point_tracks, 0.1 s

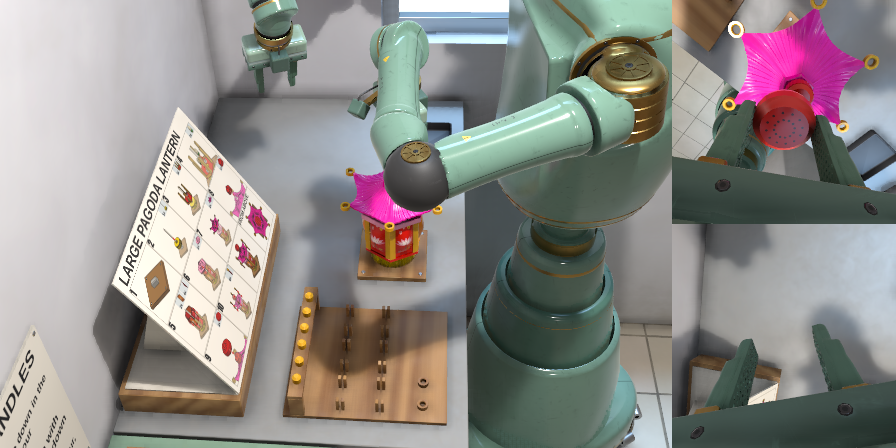R -115 -272 1655, -3 51 86, 95 -24 17, 50. L 109 -123 1485, 5 72 70, -40 -63 67, 50. Base. Camera 1220, -5 -71 -70
0: (272.9, 37.3, 1.551)
1: (257.3, 84.8, 1.648)
2: (292.7, 77.0, 1.661)
10: (398.4, 94.1, 1.402)
11: (389.3, 140.0, 1.509)
12: (407.5, 163.3, 1.462)
base: (0.000, 0.000, 0.000)

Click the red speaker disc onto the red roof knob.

0: (273.1, 37.2, 1.551)
1: (257.5, 84.8, 1.648)
2: (292.8, 76.9, 1.661)
10: (393.1, 97.0, 1.418)
11: (385.5, 143.5, 1.522)
12: (400.8, 163.4, 1.482)
